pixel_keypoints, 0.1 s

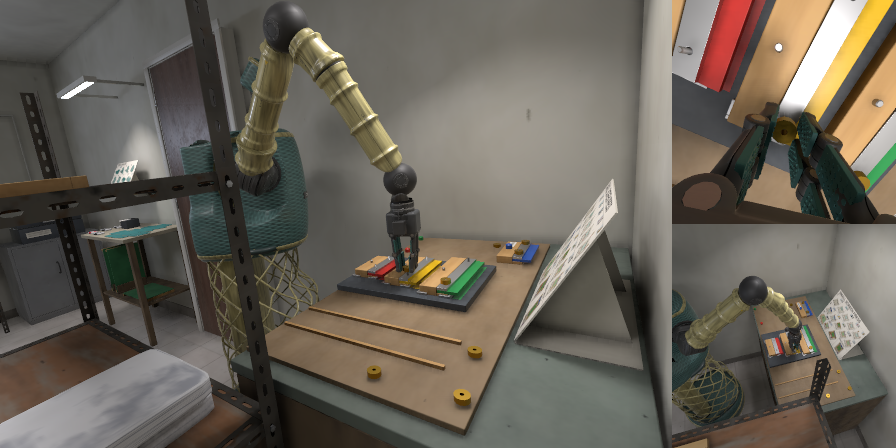R 195 109 953, 12 97 20, 89 -1 -46, 23. Camera 404, -12 -97 -19

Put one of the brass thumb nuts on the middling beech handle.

R566495501566558495573559506
